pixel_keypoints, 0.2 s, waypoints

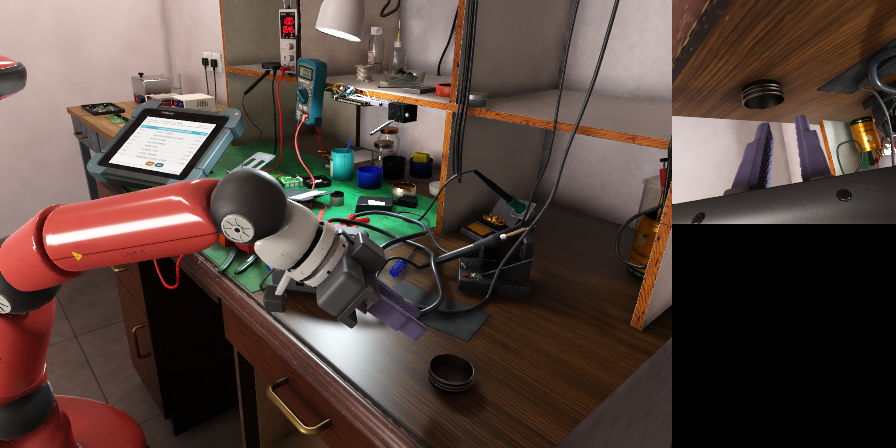R 84 110 554, 77 57 28, -5 -39 92, 22. Camera 1147, 0 -92 -39

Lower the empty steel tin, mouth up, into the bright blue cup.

R494563498581662496574631497
